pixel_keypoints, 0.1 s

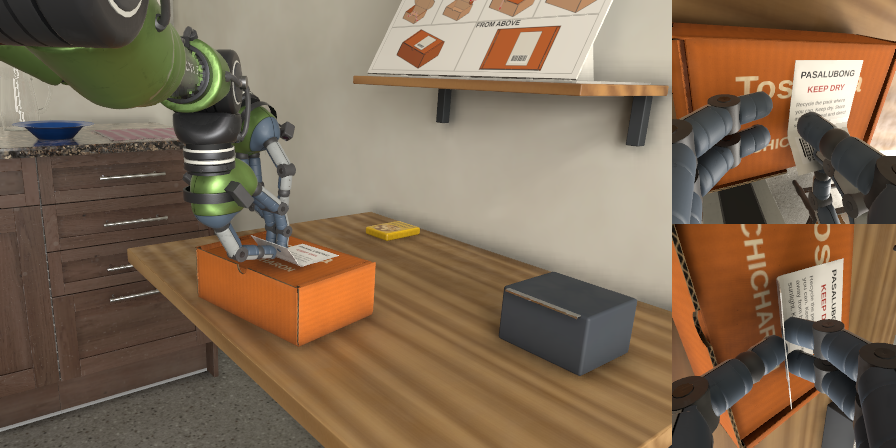R -88 30 762, 44 61 66, 54 -77 35, 0, tips 0 -7 144, 12 7 146, -12 8 146. L -93 -30 850, 28 96 -3, 67 -21 -71, 16, tips 0 17 145, 12 -16 146, -12 -16 146. Base. Camera 1135, 3 -97 -26

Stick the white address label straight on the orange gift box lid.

R384445500429542499440521501t500504498i500497498m500496498 L417356500446464498430474502t500500500i500500500m500499500 B500500500
